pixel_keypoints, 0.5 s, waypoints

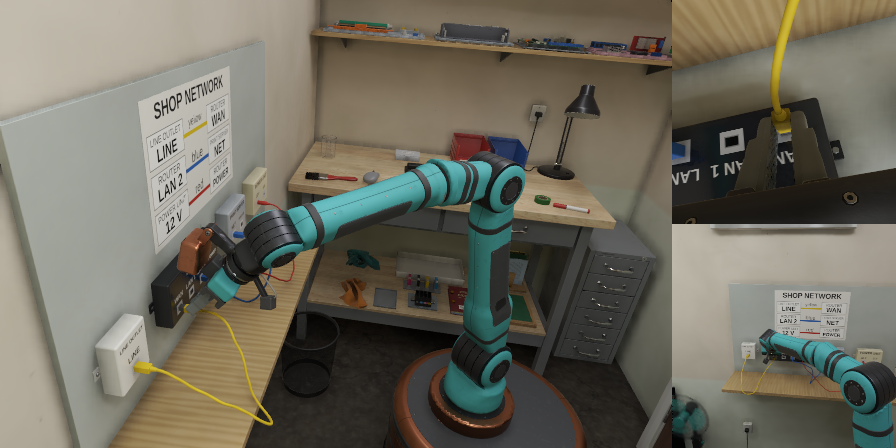R -271 156 917, -72 58 38, -14 42 -90, 13. Camera 713, 7 -89 -44

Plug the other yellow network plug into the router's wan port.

R392568500355613495352622508
